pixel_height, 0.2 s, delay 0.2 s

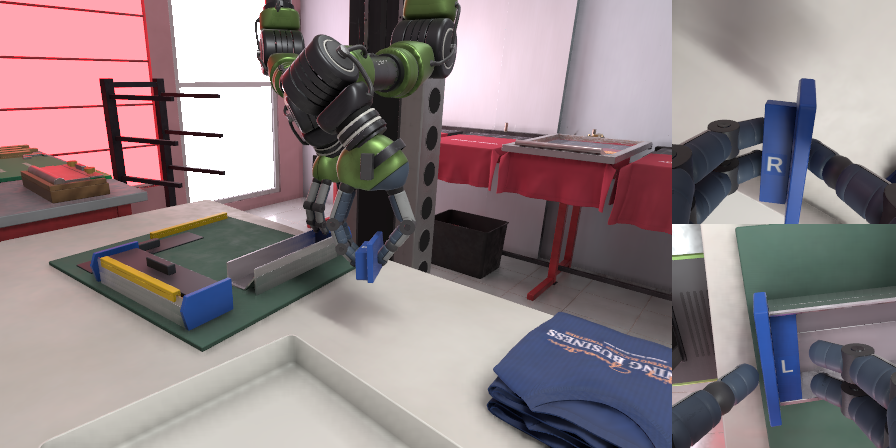R -12 280 866, -6 99 -8, -61 -10 -79, 31, tips 0 -24 143, 12 24 146, -12 24 146. L 45 222 560, -1 99 -10, 97 -1 -26, 17, tips 0 18 143, 12 -16 146, -12 -16 146. Base. Camera 341, 0 31 95, 100 -1 0

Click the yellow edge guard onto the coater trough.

R286206085500549495518t500491502i500509500m500509500 L317246113506579492485t500465480i500534480m500534480 B500500500
